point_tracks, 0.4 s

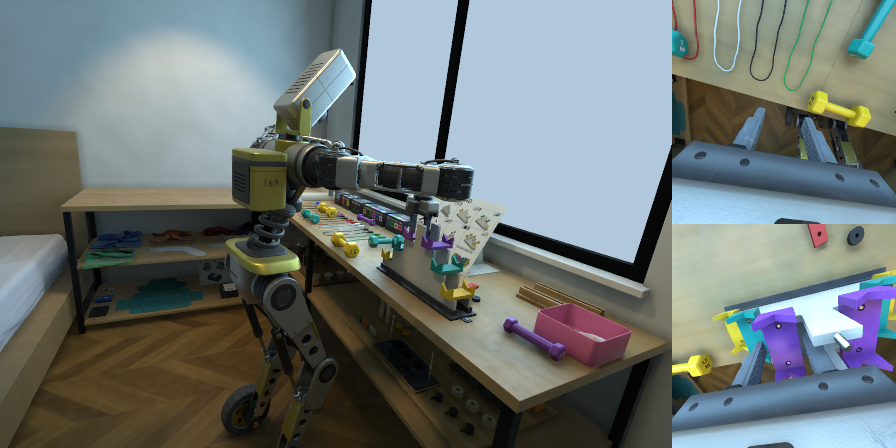R 272 35 1110, -8 96 26, 42 27 -87, 52. L -9 -133 1523, -7 96 25, 47 26 -84, 52. Base. Camera 471, 8 -96 -25
0: (422.1, 198.1, 1.079)
1: (410.2, 230.5, 1.141)
2: (423.8, 236.9, 1.079)
10: (335.0, 167.5, 1.493)
11: (336.8, 195.4, 1.493)
12: (329.4, 192.5, 1.553)
base: (0.000, 0.000, 0.000)

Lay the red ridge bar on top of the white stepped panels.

0: (423.5, 188.7, 1.071)
1: (411.4, 221.8, 1.134)
2: (425.2, 227.7, 1.071)
10: (335.0, 167.4, 1.493)
11: (336.8, 195.4, 1.493)
12: (329.5, 192.5, 1.553)
